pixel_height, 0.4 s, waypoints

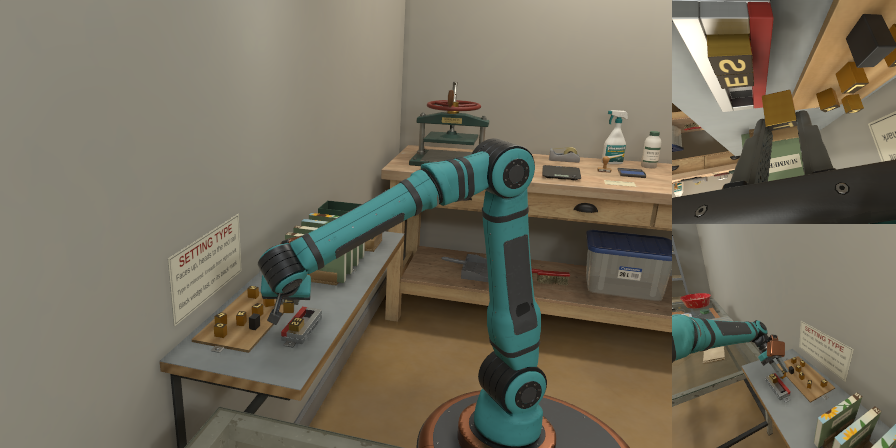R -111 661 1340, -1 68 73, -100 -2 1, 25. Base. Camera 738, 0 33 94, 100 -1 0

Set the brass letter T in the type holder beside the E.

R301302074500536498475 B500500500
